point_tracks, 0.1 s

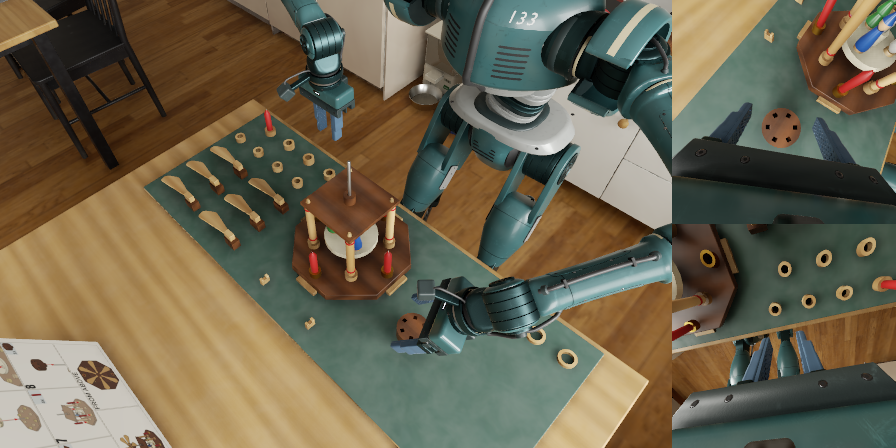R -14 -199 1039, 5 60 79, -69 -55 47, 34. L 124 164 831, -52 27 81, 44 -73 52, 85. Base. Camera 833, -5 -61 -79
0: (324.3, 80.0, 0.944)
1: (337.4, 133.8, 1.027)
2: (319.6, 121.8, 1.052)
10: (461.3, 312.3, 0.733)
11: (420.1, 295.4, 0.858)
12: (397.4, 348.1, 0.803)
base: (0.000, 0.000, 0.000)

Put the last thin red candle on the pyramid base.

0: (303.0, 71.2, 0.972)
1: (317.2, 124.2, 1.055)
2: (300.3, 112.6, 1.080)
